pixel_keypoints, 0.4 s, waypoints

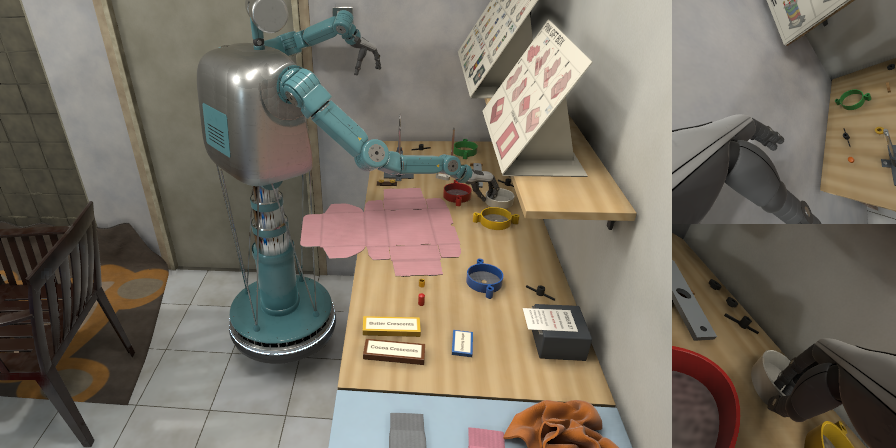R 543 -98 1920, 35 77 53, 93 -37 -7, 6, tips 15 37 125, 21 58 126, 4 58 125. L 128 -626 2159, 5 85 53, -79 36 -50, 96, tips 15 12 123, 21 -106 124, 4 -106 125. Base. Camera 988, -5 -85 -53

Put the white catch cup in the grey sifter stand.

R642417500646459500651457500t500506498i500495499m500496500 B500500500
